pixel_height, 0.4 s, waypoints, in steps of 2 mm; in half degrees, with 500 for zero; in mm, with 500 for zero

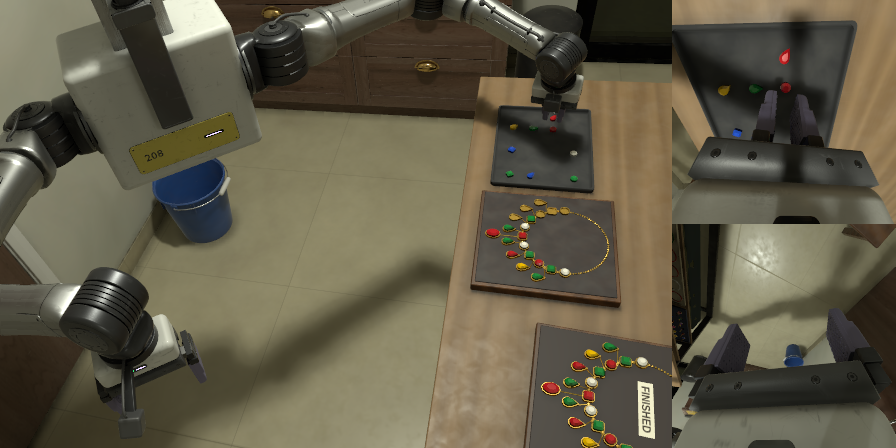R -323 689 367, 0 100 0, -92 0 -40, 94. L 379 877 1074, 11 97 23, 90 0 -44, 20. Camera 1742, -9 74 67, 99 13 0

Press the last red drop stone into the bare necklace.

R159382527 L555103422500505500500
